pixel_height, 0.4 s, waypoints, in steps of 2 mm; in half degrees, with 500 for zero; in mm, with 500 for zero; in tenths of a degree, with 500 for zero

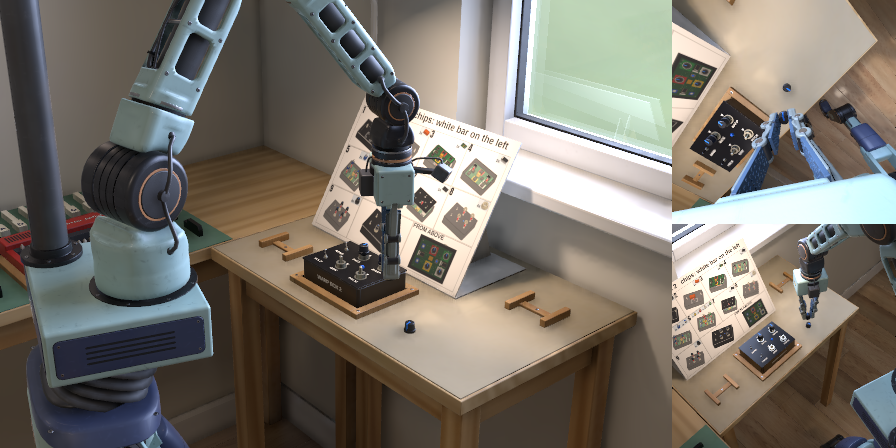R 87 727 1477, 1 100 0, 9 0 -100, 16. Base. Camera 1650, 0 41 91, 100 0 0

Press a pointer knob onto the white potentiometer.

R362246457501439500484 B500500500
